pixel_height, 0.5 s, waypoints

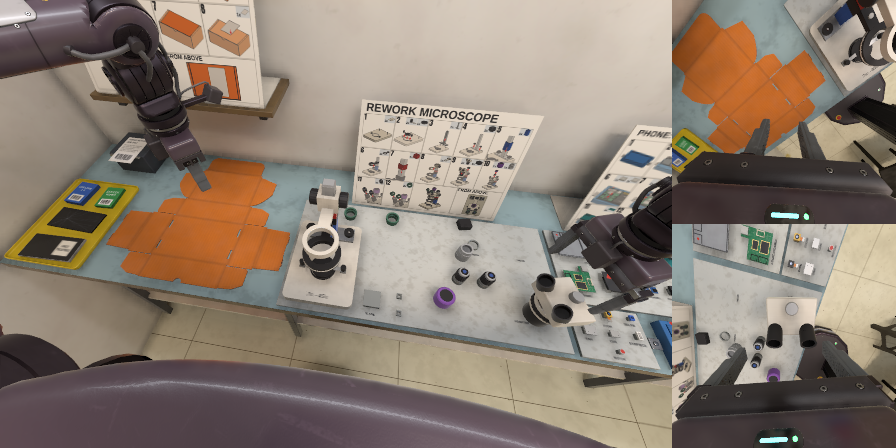R 439 472 211, -1 100 0, 16 0 -99, 109. L -276 407 399, 0 100 0, 58 0 -82, 40. Base. Camera 672, 0 82 57, 100 0 0

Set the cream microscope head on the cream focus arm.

R589286178499511499500 L199176265 B501501500
